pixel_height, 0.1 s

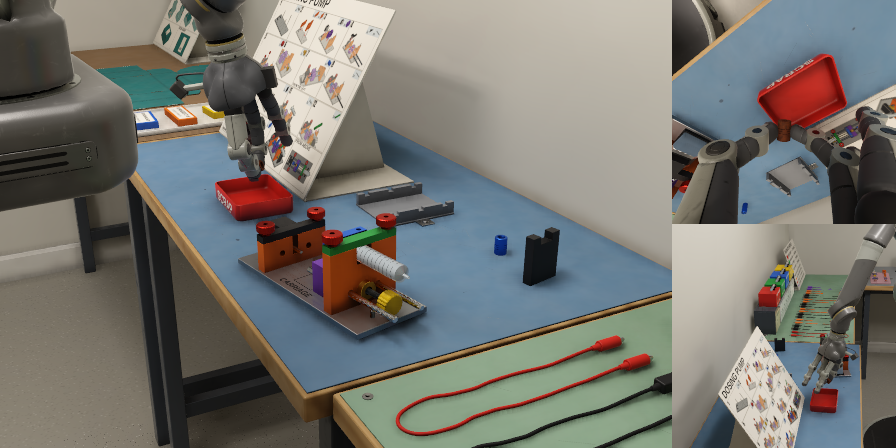R -137 403 1241, 16 98 8, 16 -11 98, 12, tips 0 -19 175, 30 99 175, 0 17 177, -30 99 175. Camera 494, -1 38 92, 100 2 0

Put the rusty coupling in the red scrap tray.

R249163077502488494488t500509496i500500500m500488495r500500500
